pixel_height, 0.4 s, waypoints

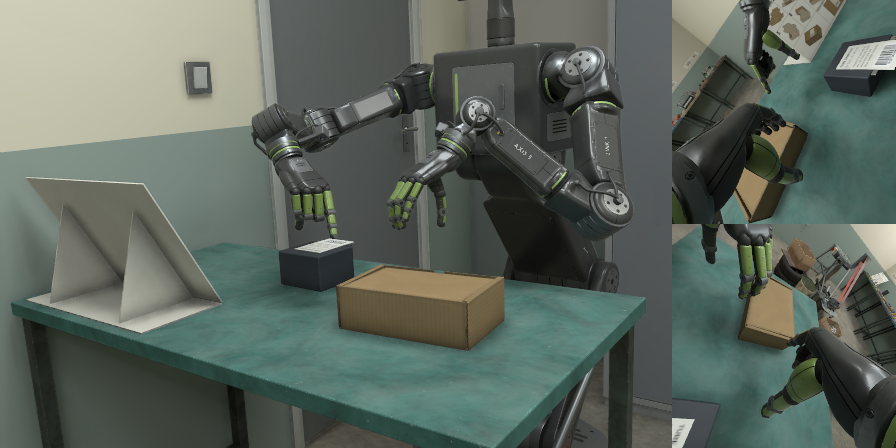R -54 248 1239, 0 100 1, 57 1 -82, 72, tips 15 -13 123, 15 106 124, 6 43 74, -10 40 67, -21 39 60. L 142 248 1249, -6 100 -5, 95 7 30, 75, tips 15 -2 125, 21 -91 126, 4 -92 125, -12 -92 122, -28 -93 107. Base. Camera 399, -1 19 98, 100 6 0

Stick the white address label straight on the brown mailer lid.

R319232141495504496483t500513502i499488502m500500500r500500500l500500501 L418220151t500500500i500501500m500500500r500500500 B500500500
